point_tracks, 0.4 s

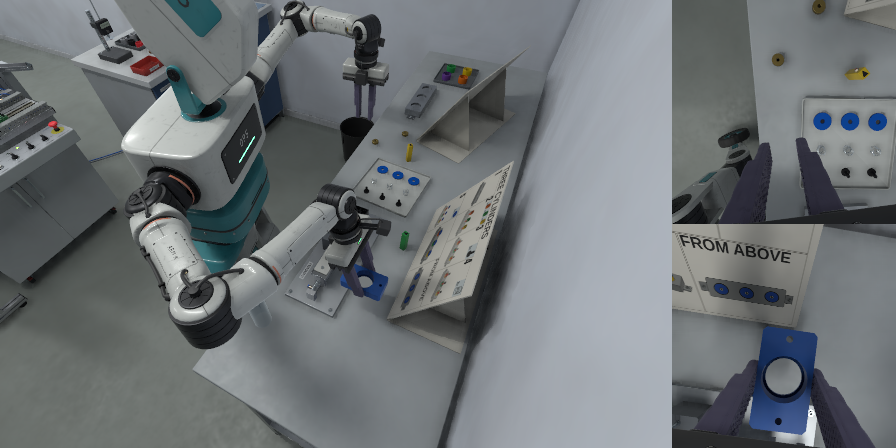R 68 136 849, 26 69 67, -46 70 -55, 57. L 93 -357 1144, 4 64 77, 92 28 -27, 29. Base. Camera 872, -4 -63 -77
0: (351.8, 247.2, 0.769)
1: (369.6, 267.1, 0.870)
2: (356.3, 292.4, 0.828)
10: (364.5, 77.7, 1.051)
11: (370.7, 114.4, 1.137)
12: (356.5, 111.5, 1.150)
base: (0.000, 0.000, 0.000)

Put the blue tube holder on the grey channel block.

0: (336.7, 207.0, 0.822)
1: (354.2, 231.4, 0.921)
2: (342.6, 250.6, 0.884)
10: (364.4, 77.7, 1.052)
11: (370.7, 114.4, 1.137)
12: (356.5, 111.5, 1.151)
